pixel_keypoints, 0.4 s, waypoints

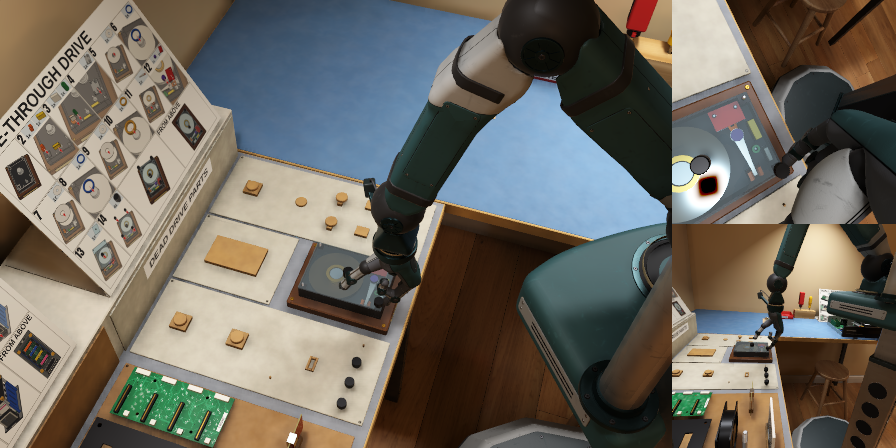R 52 110 1259, -60 52 61, 80 34 49, 49, tips 15 3 124, 16 90 125, 6 44 74. Base. Camera 1145, 0 -62 -79

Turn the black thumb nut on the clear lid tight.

R582534508521599496549607501t500500500i499490500m499500500 B500500500
